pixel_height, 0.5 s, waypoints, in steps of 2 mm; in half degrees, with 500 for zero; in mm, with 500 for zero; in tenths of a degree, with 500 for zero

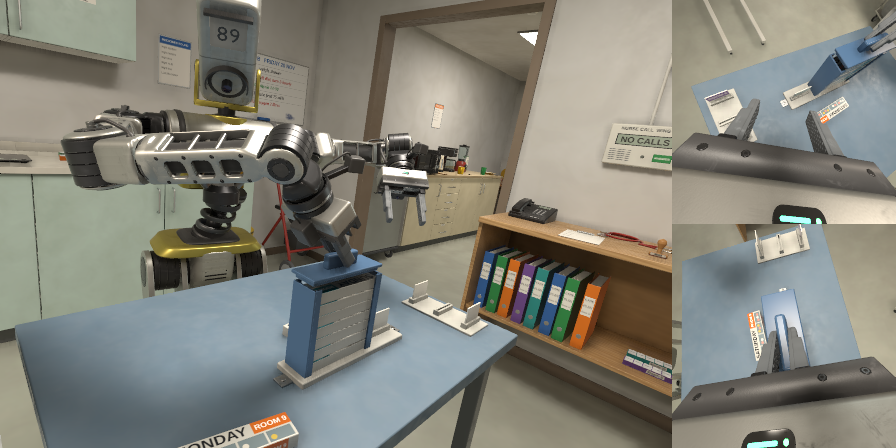R 35 196 582, 45 77 45, 71 0 -71, 13. L 178 166 811, 9 72 -69, -99 0 -13, 66. Base. Camera 1232, 3 24 97, 99 -13 0

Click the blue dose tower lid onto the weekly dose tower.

R343262512500500500487 L405217533 B500500500
